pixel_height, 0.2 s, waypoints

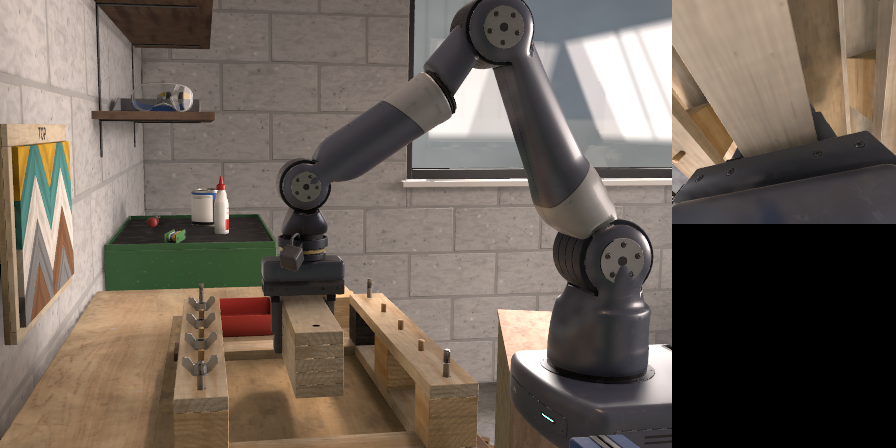R -45 301 1047, 0 100 1, -99 0 -16, 58. Base. Camera 403, 0 13 99, 100 -1 0

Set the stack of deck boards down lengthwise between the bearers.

R302370061500500500487 B500500500
